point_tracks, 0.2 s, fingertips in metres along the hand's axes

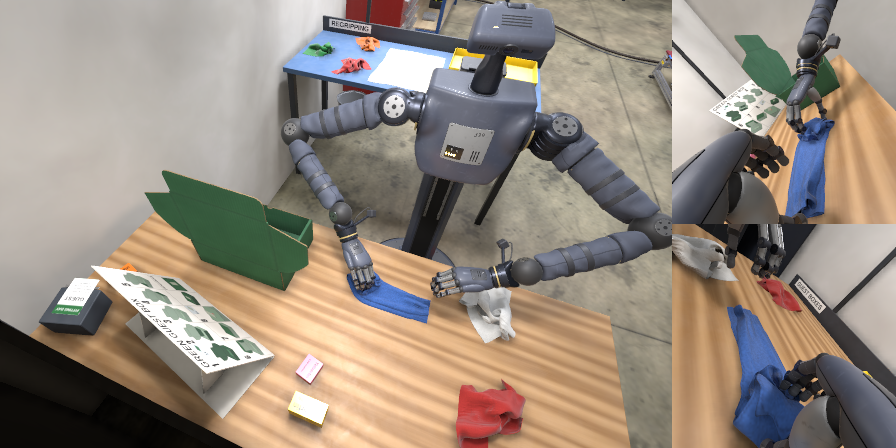R 89 172 1082, 8 80 60, 43 51 -74, 58, tips 15 10 124, 21 83 125, 4 83 125, -13 84 121, -28 86 109. L 322 189 989, -44 56 70, 89 32 31, 56, tips 15 -12 124, 21 -83 125, 4 -83 125, -13 -83 122, -28 -84 109. Base. Camera 962, 2 -65 -76
0: (361.1, 248.1, 1.010)
1: (356.8, 268.6, 1.111)
2: (368.6, 283.6, 1.053)
3 thumb: (0.015, 0.010, 0.124)
4 index: (0.021, 0.083, 0.125)
5 middle: (0.004, 0.083, 0.125)
6 ring: (-0.013, 0.084, 0.121)
7 little: (-0.028, 0.086, 0.109)
10: (473.1, 267.9, 0.905)
11: (453.4, 290.0, 1.000)
12: (433.1, 283.3, 0.977)
13 thumb: (0.015, -0.012, 0.124)
14 index: (0.021, -0.083, 0.125)
15 middle: (0.004, -0.083, 0.125)
16 ring: (-0.013, -0.083, 0.122)
17 little: (-0.028, -0.084, 0.109)
base: (0.000, 0.000, 0.000)

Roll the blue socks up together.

0: (360.5, 248.4, 1.015)
1: (356.5, 269.0, 1.115)
2: (368.2, 283.9, 1.056)
3 thumb: (0.015, 0.011, 0.124)
7 little: (-0.028, 0.085, 0.109)
10: (473.0, 267.9, 0.905)
11: (453.4, 290.0, 1.001)
12: (433.1, 283.3, 0.977)
14 index: (0.021, -0.084, 0.125)
17 little: (-0.028, -0.085, 0.109)
